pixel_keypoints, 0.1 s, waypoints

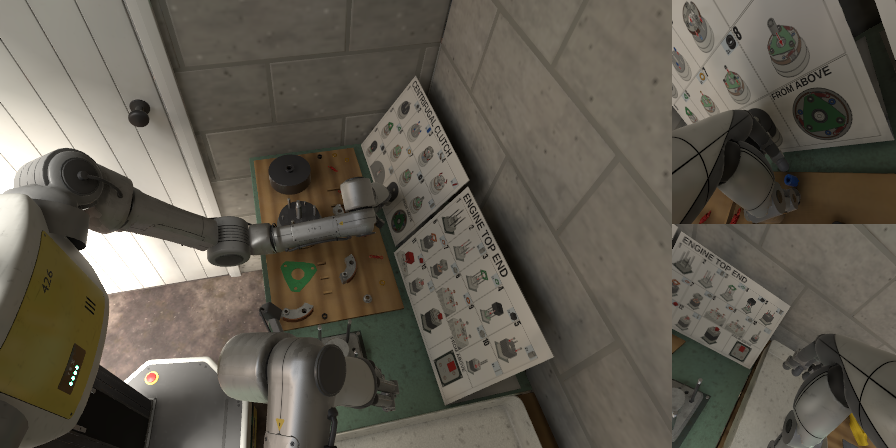R 15 263 667, -2 58 82, 100 -4 6, 104, tips 9 -10 133, 25 112 135, 7 113 135, -11 113 131. L 108 -32 1263, -15 46 87, -68 59 -43, 13, tips 15 -30 134, 16 -71 135, 7 -47 80, -11 -44 71. Base. Camera 1041, 2 -57 -82

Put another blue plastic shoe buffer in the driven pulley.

R512713500470750500547743500 L545452501532486503538480500t500499500i500500500m500500499r500500500 B500500499
